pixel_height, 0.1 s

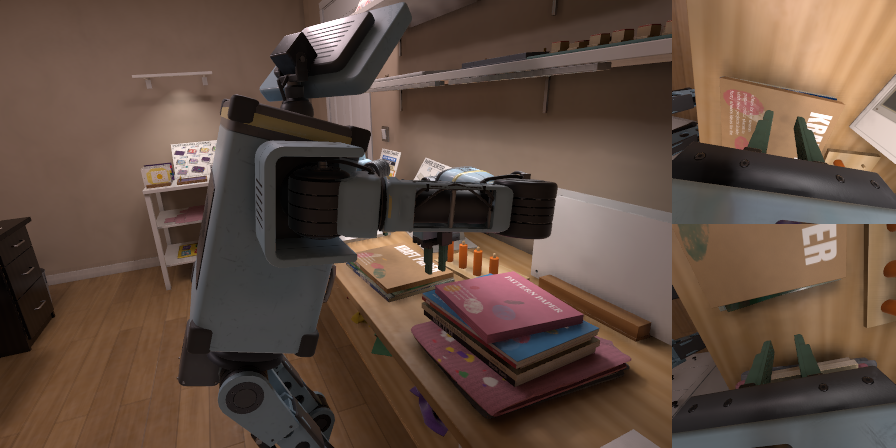R 229 436 911, -2 100 0, 93 2 37, 30. L 115 437 1208, 2 100 -2, 94 -1 34, 30. Base. Camera 535, -2 31 95, 100 7 0

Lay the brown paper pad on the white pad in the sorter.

R427269082501500500500 L374234081500500500500 B500500500
